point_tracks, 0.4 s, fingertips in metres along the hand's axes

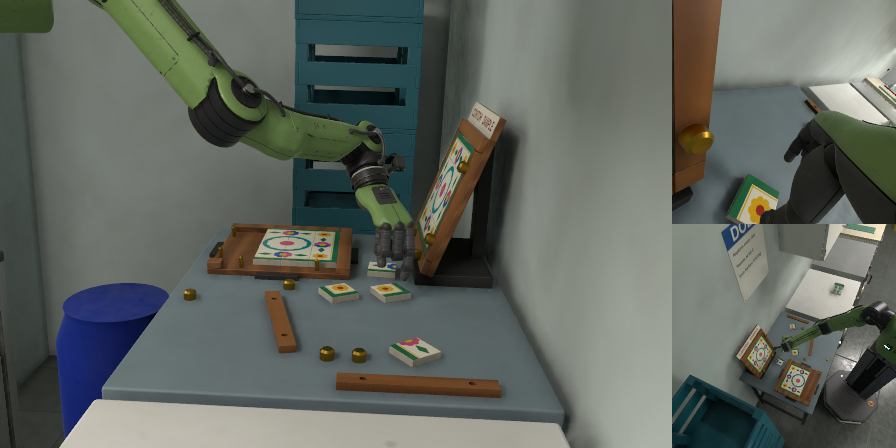R 97 72 1160, -1 97 22, 42 21 -88, 41, tips 15 8 124, 14 85 125, 6 44 74, -10 40 66. Base. Camera 1283, 3 -96 -27
0: (394.1, 195.6, 1.133)
1: (383.3, 260.7, 1.187)
2: (401.2, 270.1, 1.133)
3 thumb: (0.015, 0.008, 0.124)
4 index: (0.014, 0.085, 0.125)
5 middle: (0.006, 0.044, 0.074)
6 ring: (-0.010, 0.040, 0.066)
base: (0.000, 0.000, 0.000)

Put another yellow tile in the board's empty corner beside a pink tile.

0: (393.6, 209.9, 1.145)
1: (381.0, 271.9, 1.204)
2: (399.2, 283.4, 1.151)
4 index: (0.014, 0.086, 0.125)
6 ring: (-0.010, 0.041, 0.066)
